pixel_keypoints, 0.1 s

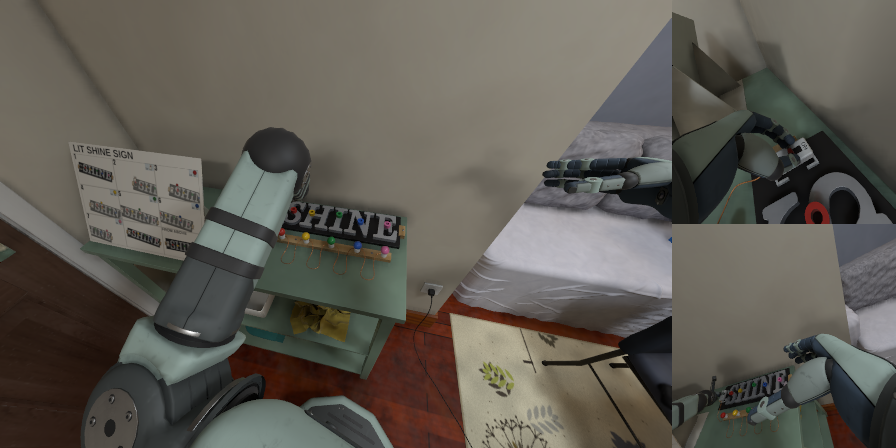R 304 -63 299, -85 -9 51, 50 -42 76, 81, tips 13 -10 103, 18 89 104, 3 90 105, -11 90 102. L -210 -71 779, 8 26 96, 98 15 -12, 14, tips 11 -27 103, 19 -52 104, 6 -56 104, -8 -36 48. Base. Camera 558, 0 -69 -72

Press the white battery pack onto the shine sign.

R870425500 L425449503442470504436469502t505474487i499511496m499513494r500500500 B500500500
